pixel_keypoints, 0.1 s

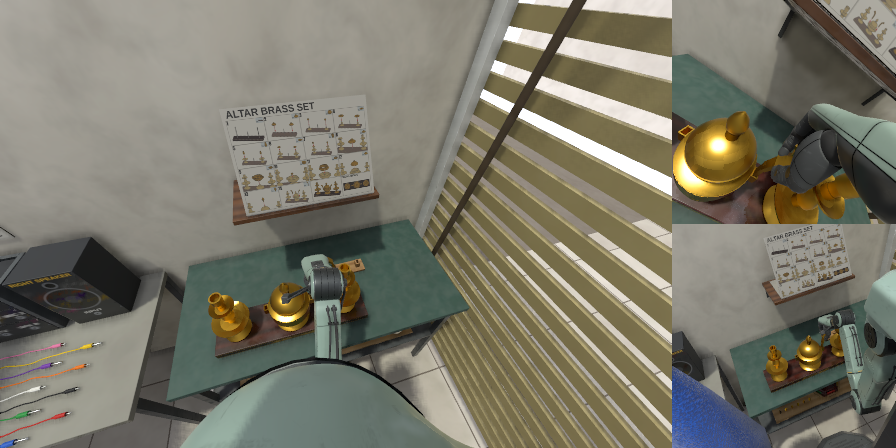R -77 198 789, -3 65 76, -23 -74 63, 8, tips 20 37 149, 21 72 150, 8 55 76, -13 51 67. Base. Head -12 46. Camera 936, 0 -69 -72

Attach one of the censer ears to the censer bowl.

R474560505477592508475585501t502515496i502486496m500499501r500500500 B500500500
